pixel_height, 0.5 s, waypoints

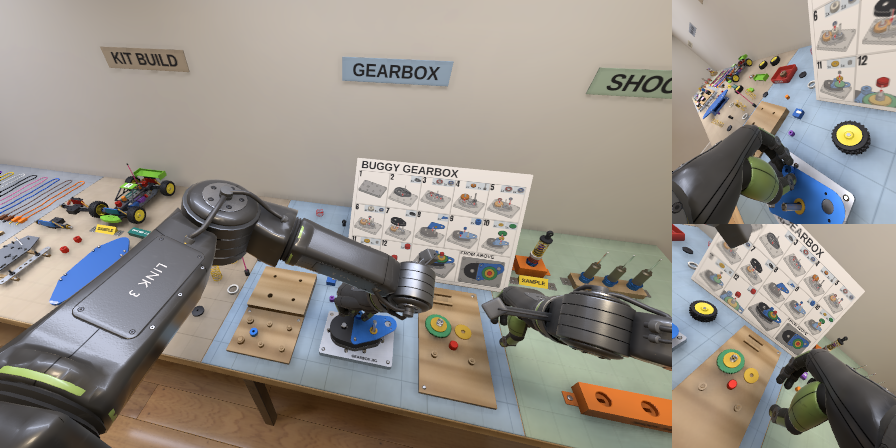R 315 514 291, 0 100 -1, 21 1 98, 30, tips 15 25 124, 24 69 126, 6 69 125, -10 40 66, -21 39 59. L 50 562 358, 2 100 0, 75 -1 -66, 9, tips 16 -35 124, 23 -58 124, 6 -59 125, -10 -41 57, -22 -41 51. Base. Camera 628, 0 65 76, 100 0 0

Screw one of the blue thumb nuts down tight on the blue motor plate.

R502329114500500500501t500500500i500500500m500500500r500500500l500500500 L359312067500625500491t499485495i499503499m500506497r500498499l500500500 B500500500
